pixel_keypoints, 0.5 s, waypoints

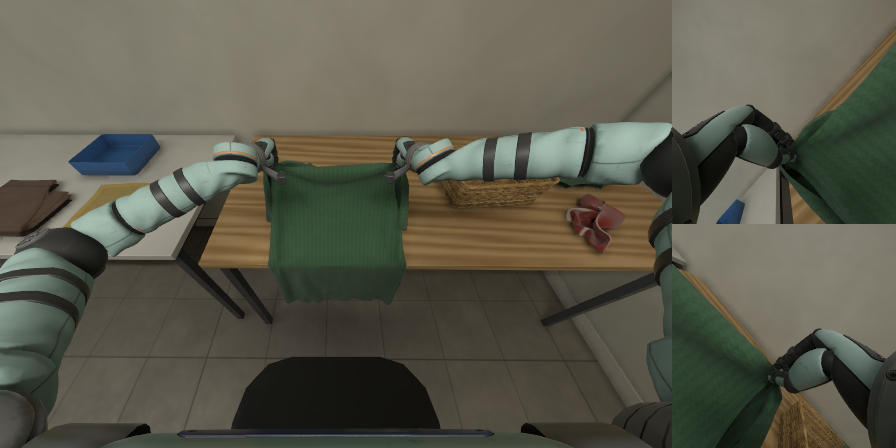R 168 -170 624, 0 22 98, -9 -97 22, 0, tips 17 30 105, 18 42 106, 4 37 105. L -170 -169 621, -1 21 98, -8 97 -21, 0, tips 10 -30 105, 18 -42 106, 3 -44 108. Base. Head 0 48. Camera 647, 0 -63 -78

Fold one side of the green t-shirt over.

R562392655552420633552412629t501535480i496474484m501488492 L434394658445419635445414630t507462478i497524486m502517490 B500500500
